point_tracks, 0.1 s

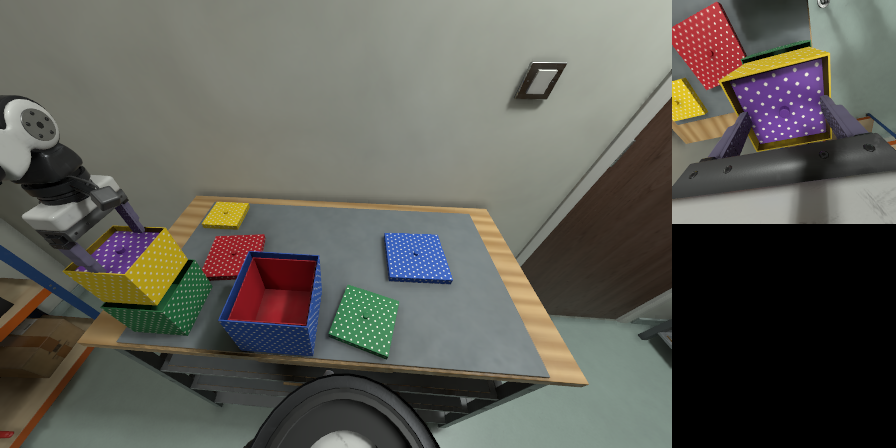R -409 41 448, -2 73 68, -8 68 -73, 92. Base. Camera 587, 0 -72 -69
0: (69.3, 192.8, 0.366)
1: (137.2, 224.6, 0.489)
2: (92.1, 269.7, 0.407)
base: (0.000, 0.000, 0.000)

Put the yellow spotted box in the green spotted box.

0: (80.2, 201.1, 0.379)
1: (144.4, 229.3, 0.504)
2: (100.0, 276.1, 0.418)
